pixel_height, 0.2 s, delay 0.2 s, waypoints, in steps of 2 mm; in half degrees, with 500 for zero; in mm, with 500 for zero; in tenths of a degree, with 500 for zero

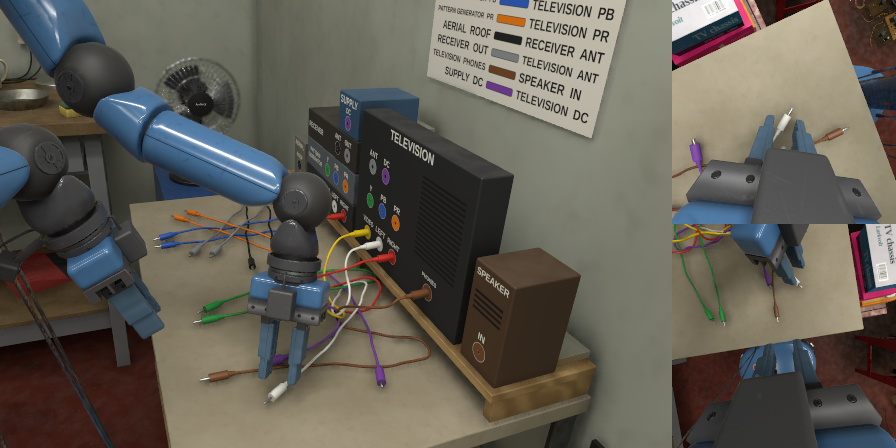R -207 396 556, 39 91 16, 38 0 -92, 27. L -49 489 579, -9 94 -34, -97 -1 23, 28. Base. Camera 1308, 2 43 90, 100 -5 0

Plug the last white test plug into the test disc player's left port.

R147315456 L281382398490502502500 B500500500
